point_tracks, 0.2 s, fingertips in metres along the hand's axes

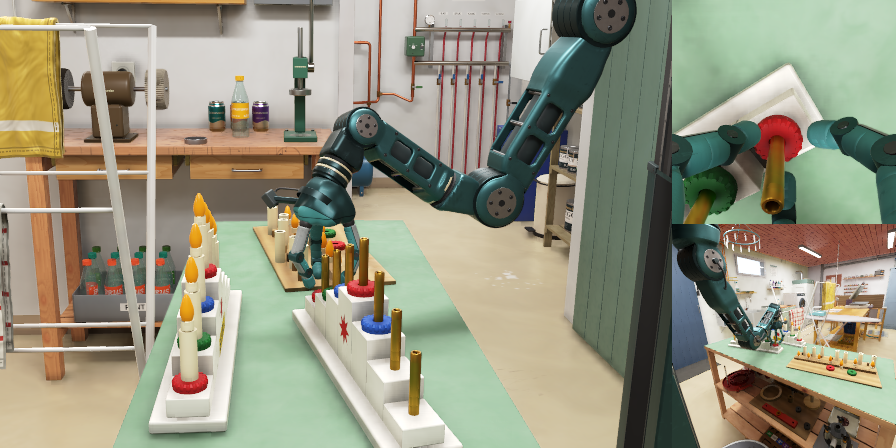R -21 84 1237, -3 97 25, 71 -16 69, 39, tips 0 -28 152, 24 14 152, -24 14 152. Base. Camera 479, 1 -97 -25
0: (323.6, 202.3, 1.207)
1: (308.5, 278.6, 1.217)
2: (334.9, 271.2, 1.257)
3 thumb: (0.000, -0.028, 0.152)
4 index: (0.024, 0.014, 0.152)
5 middle: (-0.024, 0.014, 0.152)
base: (0.000, 0.000, 0.000)

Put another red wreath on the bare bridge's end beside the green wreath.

0: (313.2, 178.6, 1.235)
1: (295.8, 253.5, 1.244)
2: (327.4, 246.8, 1.286)
3 thumb: (0.000, -0.032, 0.152)
4 index: (0.028, 0.016, 0.152)
5 middle: (-0.026, 0.015, 0.152)
